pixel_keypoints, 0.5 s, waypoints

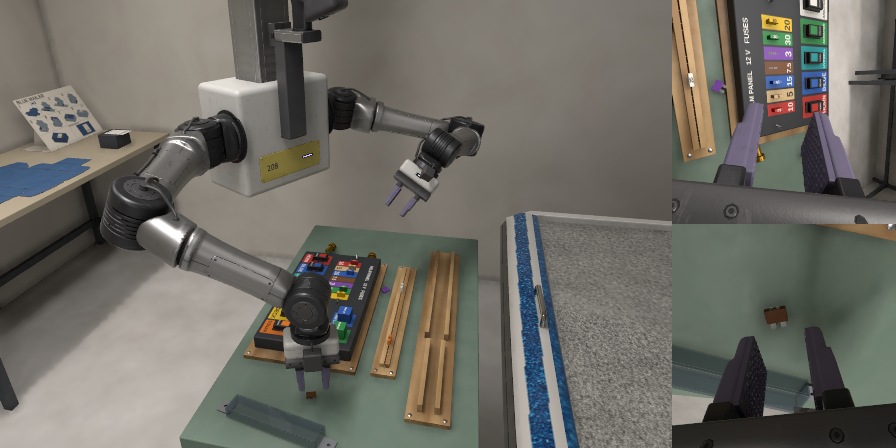R -42 284 926, 3 90 44, 99 -7 9, 33. L 145 -42 1193, -60 79 7, -78 -61 16, 33. Base. Camera 705, -2 -90 -44

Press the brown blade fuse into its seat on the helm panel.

R473649500 L576404476546467492559478464 B500500500
